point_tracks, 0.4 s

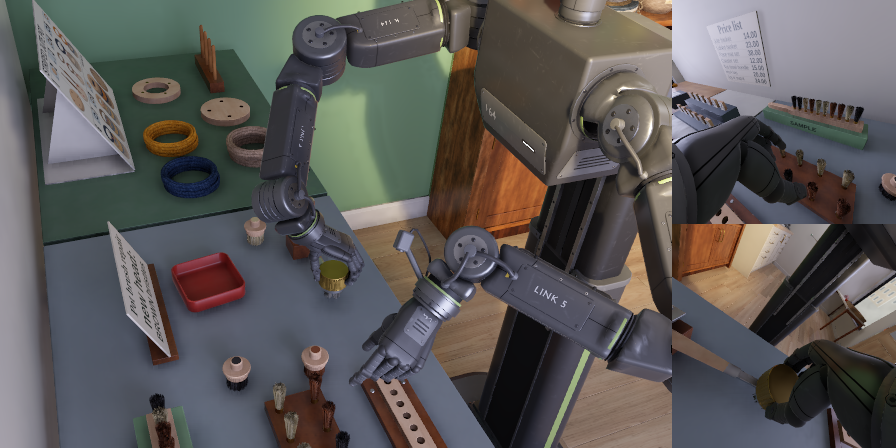R -6 88 1190, -6 80 60, 98 -7 18, 44, tips 10 13 104, 17 69 105, 3 68 106, -11 61 102, -23 62 92. L 35 182 885, -57 54 62, 30 -56 77, 33, tips 13 -8 105, 13 -71 106, 5 -37 62, -9 -33 55, -18 -33 50. Base. Camera 1707, 6 -79 -60
0: (335.8, 218.1, 1.118)
1: (314.1, 273.8, 1.184)
2: (349.2, 271.0, 1.195)
3: (0.010, 0.013, 0.104)
4: (0.017, 0.069, 0.105)
5: (0.003, 0.068, 0.106)
6: (-0.011, 0.061, 0.102)
7: (-0.023, 0.062, 0.092)
10: (420.7, 319.5, 0.811)
11: (367.0, 346.7, 0.905)
12: (356.3, 375.7, 0.865)
13: (0.013, -0.008, 0.105)
14: (0.013, -0.071, 0.106)
15: (0.005, -0.037, 0.062)
16: (-0.009, -0.033, 0.055)
17: (-0.018, -0.033, 0.050)
base: (0.000, 0.000, 0.000)

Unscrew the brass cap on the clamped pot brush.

0: (336.9, 218.0, 1.115)
1: (327.0, 280.2, 1.170)
2: (337.5, 264.0, 1.206)
3: (0.016, 0.057, 0.085)
4: (0.017, 0.041, 0.099)
5: (0.003, 0.050, 0.100)
6: (-0.010, 0.056, 0.101)
10: (421.0, 319.6, 0.811)
11: (367.2, 346.8, 0.905)
12: (356.6, 375.6, 0.865)
15: (0.006, -0.037, 0.063)
17: (-0.017, -0.033, 0.050)
